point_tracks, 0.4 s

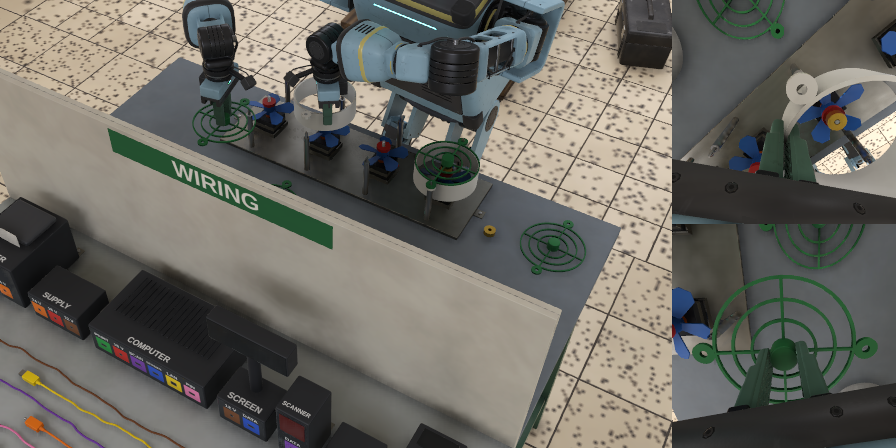R -264 -254 1987, -1 68 73, -32 69 -65, 26. L -20 -247 1976, -1 69 73, -8 -72 68, 4. Base. Camera 1445, 1 -69 -73
0: (218.2, 73.5, 1.900)
1: (226.6, 109.2, 2.002)
2: (218.6, 121.0, 1.972)
10: (326.3, 75.4, 1.889)
11: (326.0, 114.0, 1.984)
12: (326.8, 120.5, 1.968)
base: (0.000, 0.000, 0.000)

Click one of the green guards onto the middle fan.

0: (218.4, 73.4, 1.899)
1: (225.6, 110.9, 1.997)
2: (220.1, 119.1, 1.976)
10: (325.3, 74.9, 1.892)
11: (324.9, 113.8, 1.986)
12: (325.5, 119.2, 1.973)
